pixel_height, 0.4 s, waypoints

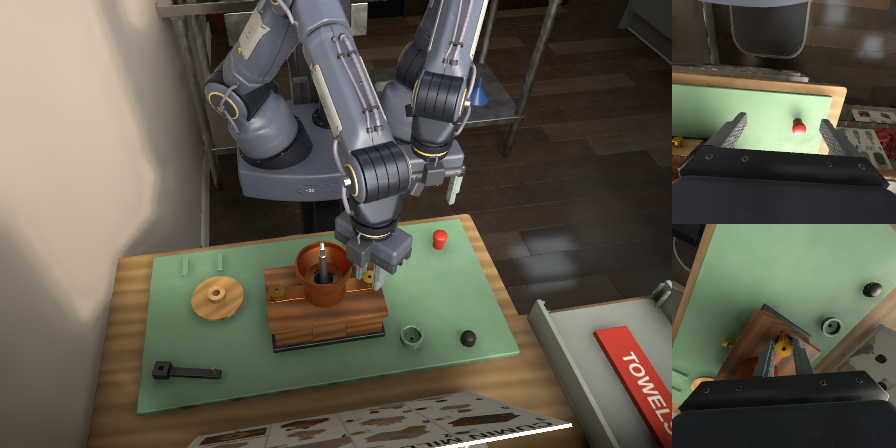R 52 650 480, 0 100 0, 76 0 -65, 24. L 158 654 662, 0 100 0, 99 0 16, 105. Base. Camera 758, 0 74 68, 100 0 0

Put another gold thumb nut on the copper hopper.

R370276108500604500476 L420199104 B500500500
